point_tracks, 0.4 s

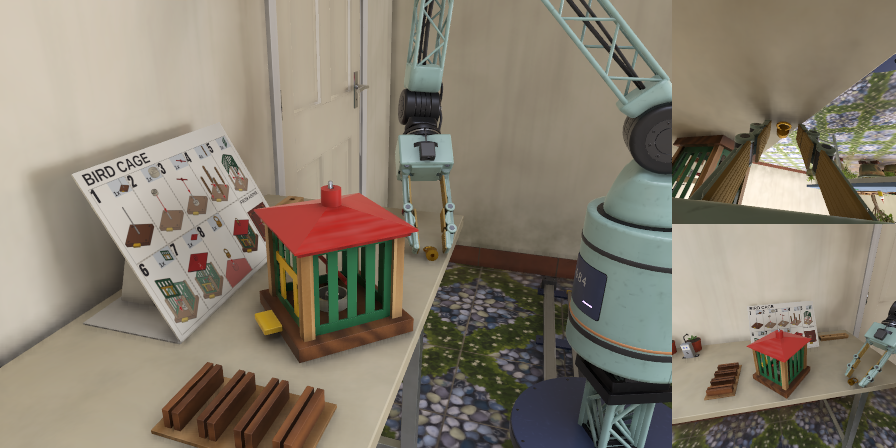R 200 34 1110, 1 92 -40, 100 -1 0, 52. Base. Camera 475, -1 -93 -37
0: (425.2, 188.8, 1.158)
1: (412.7, 239.5, 1.110)
2: (446.6, 239.1, 1.110)
base: (0.000, 0.000, 0.000)

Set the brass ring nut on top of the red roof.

0: (425.2, 188.7, 1.158)
1: (424.9, 239.3, 1.110)
2: (434.4, 239.2, 1.110)
